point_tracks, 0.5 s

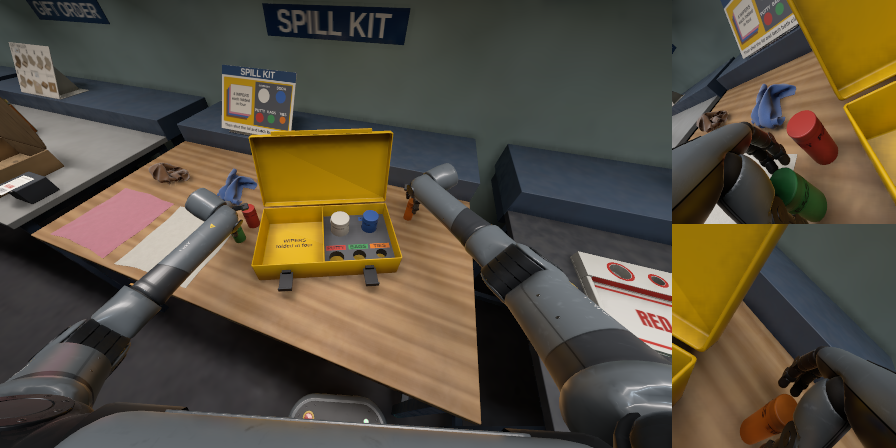R 296 -81 864, 1 67 74, 6 -74 67, 65, tips 17 6 124, 27 87 125, 6 88 125, -13 40 67. L -362 5 792, 0 67 74, 38 69 -62, 60, tips 17 -8 124, 27 -85 125, 6 -85 125, -13 -41 67. Base. Head 3 48. Camera 670, 0 -67 -74
0: (420.3, 176.3, 0.775)
1: (413.6, 209.6, 0.836)
2: (409.9, 194.7, 0.892)
3: (0.017, 0.006, 0.124)
4: (0.027, 0.087, 0.125)
5: (0.006, 0.088, 0.125)
6: (-0.013, 0.040, 0.067)
10: (219.7, 198.9, 0.703)
11: (233.9, 232.4, 0.767)
12: (231.7, 216.8, 0.817)
13: (0.017, -0.008, 0.124)
14: (0.027, -0.085, 0.125)
15: (0.006, -0.085, 0.125)
16: (-0.013, -0.041, 0.067)
base: (0.000, 0.000, 0.000)
head: (0.051, 0.838)

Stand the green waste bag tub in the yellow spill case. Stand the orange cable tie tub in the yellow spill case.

0: (420.3, 176.3, 0.775)
1: (413.3, 208.3, 0.841)
2: (410.2, 195.9, 0.888)
3: (0.017, 0.013, 0.124)
4: (0.027, 0.079, 0.125)
5: (0.006, 0.079, 0.125)
10: (219.8, 198.9, 0.703)
11: (233.7, 231.1, 0.772)
12: (231.9, 218.0, 0.813)
13: (0.017, -0.014, 0.124)
14: (0.027, -0.077, 0.125)
15: (0.006, -0.077, 0.125)
